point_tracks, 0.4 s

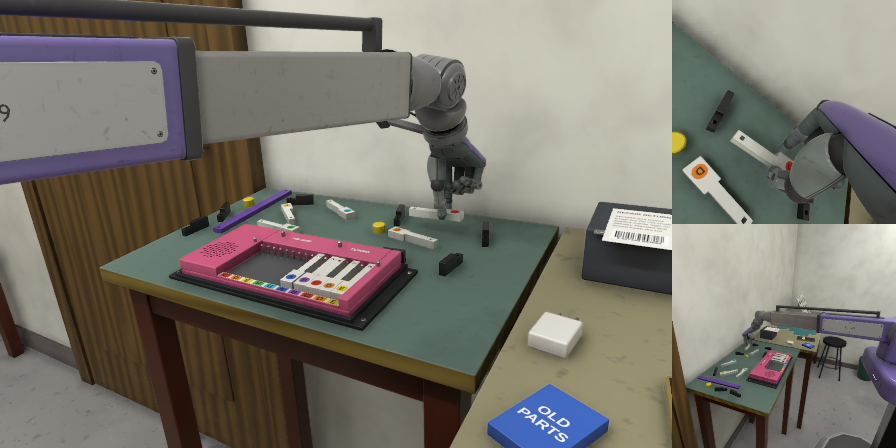R 179 -25 871, 0 97 26, 52 -22 82, 1, tips 15 33 122, 16 64 122, 6 33 78, -8 29 70, -17 31 63. Base. Camera 1214, -7 -93 -37
0: (448.4, 133.9, 0.841)
1: (442.0, 209.0, 0.863)
2: (446.5, 206.6, 0.880)
3: (0.015, 0.033, 0.122)
4: (0.016, 0.064, 0.122)
5: (0.006, 0.033, 0.078)
6: (-0.008, 0.029, 0.070)
7: (-0.017, 0.031, 0.063)
base: (0.000, 0.000, 0.000)

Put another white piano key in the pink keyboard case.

0: (392.6, 117.4, 0.791)
1: (382.3, 196.2, 0.821)
2: (392.5, 194.8, 0.832)
3: (0.016, 0.037, 0.121)
4: (0.016, 0.061, 0.122)
6: (-0.008, 0.029, 0.069)
7: (-0.017, 0.031, 0.064)
